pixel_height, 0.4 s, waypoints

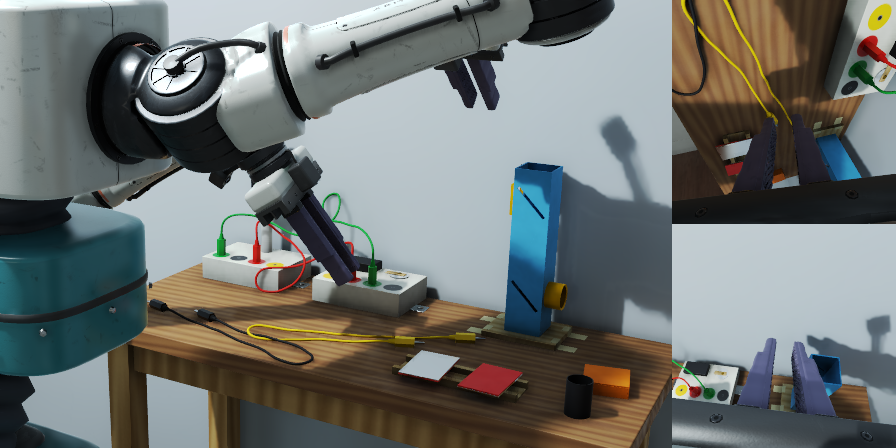R 194 167 1286, 37 64 67, 87 0 -48, 20. L 20 398 1252, 58 82 0, 31 -22 93, 20. Base. Camera 493, 1 26 97, 100 -2 0

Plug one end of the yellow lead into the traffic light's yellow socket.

R480096326500500500500 L380311046473477492500 B500500500
